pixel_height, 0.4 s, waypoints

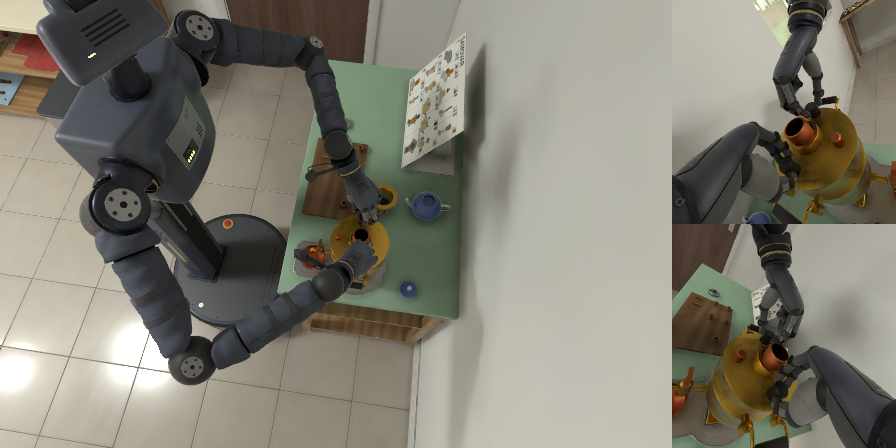R 71 1060 366, 13 98 16, 61 -21 77, 20, tips 15 29 124, 24 64 125, 7 64 125, -10 42 56, -22 42 51. L 90 1061 489, 13 98 -17, -58 21 79, 19, tips 16 -30 124, 24 -65 126, 6 -63 125, -10 -42 56, -22 -41 51. Base. Camera 1313, 1 92 40, 100 -1 0

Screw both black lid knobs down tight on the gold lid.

R356258252500500500484t500512497i499493498m499495498r500500500l501499500 L362216251500508500486t499482494i498513496m500508497r499498499l501501500 B500500500
